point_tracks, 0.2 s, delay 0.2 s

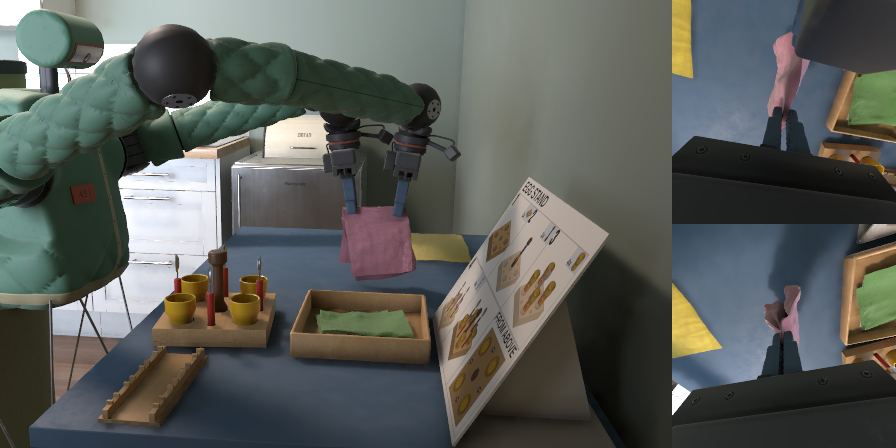R 126 -28 1289, -16 96 24, -12 22 -97, 3. L 32 -34 1301, 12 97 20, -11 21 -97, 8. Base. Camera 419, 2 -98 -22
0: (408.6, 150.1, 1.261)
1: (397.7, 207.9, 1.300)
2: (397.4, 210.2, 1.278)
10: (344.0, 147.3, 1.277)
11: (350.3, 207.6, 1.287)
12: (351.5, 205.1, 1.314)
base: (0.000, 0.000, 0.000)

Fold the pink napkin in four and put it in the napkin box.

0: (408.9, 157.1, 1.226)
1: (397.6, 216.3, 1.265)
2: (397.5, 218.6, 1.245)
10: (342.3, 154.3, 1.245)
11: (349.4, 216.0, 1.255)
12: (350.3, 213.7, 1.279)
base: (0.000, 0.000, -0.001)
